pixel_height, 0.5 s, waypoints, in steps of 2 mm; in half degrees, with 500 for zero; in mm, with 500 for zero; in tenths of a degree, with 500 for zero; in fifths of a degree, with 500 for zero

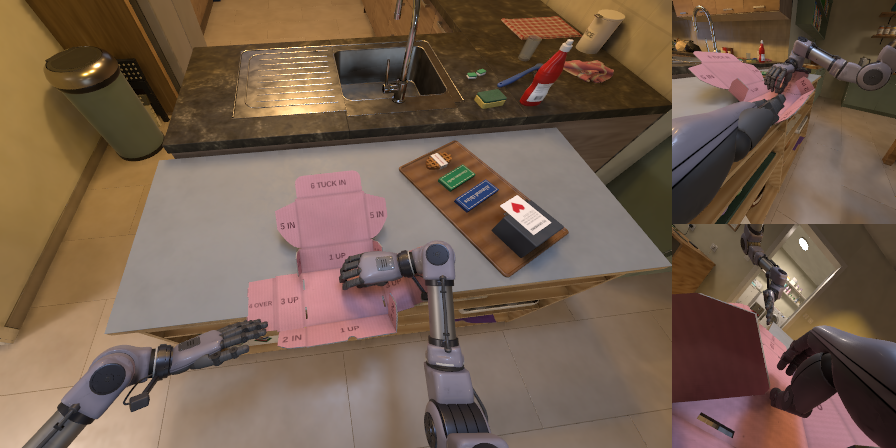R 48 685 241, -51 86 3, -86 -50 -14, 29, tips 16 28 123, 23 72 125, 5 72 125, -13 72 122, -33 73 109. L -218 681 42, 59 73 -35, -64 15 -76, 30, tips 56 -104 74, 30 -144 97, 5 -153 102, -20 -145 97, -44 -122 86. Base. Head 0 58. Camera 1550, 0 85 53, 100 0 0

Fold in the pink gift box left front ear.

R353286428499500500531t498469501i500499500m500500500r500500500l500500499 L245399422500500500501t500500500i500501500m500500500r500500500l500500500 B500500500
